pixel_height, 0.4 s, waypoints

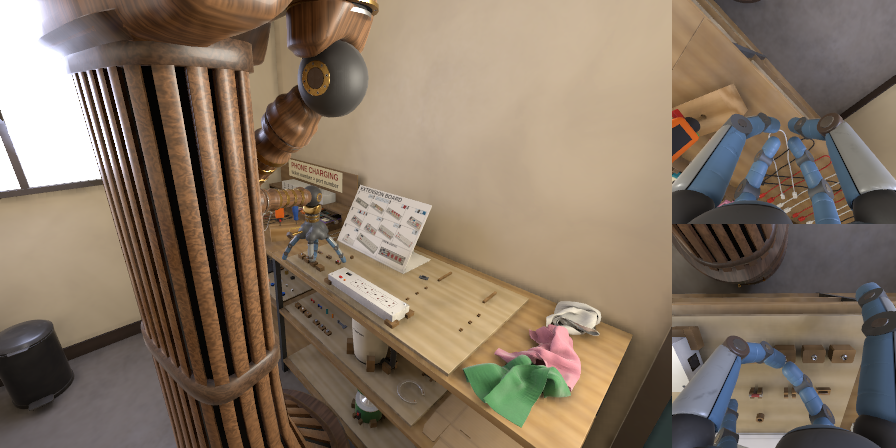R -95 635 1169, 0 100 0, 10 0 99, 2, tips 0 -11 163, 127 0 171, 0 11 163, -128 0 171. L -439 547 1494, 0 100 0, -76 0 -65, 24, tips 0 22 179, 21 0 179, 0 -21 179, -22 0 179. Camera 677, 0 37 93, 100 0 0

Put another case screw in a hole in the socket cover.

R313255056500500500498t500503497i495500503m500494496r506500503 L249213130500500500501t500500500i500500500m500500500r500500500
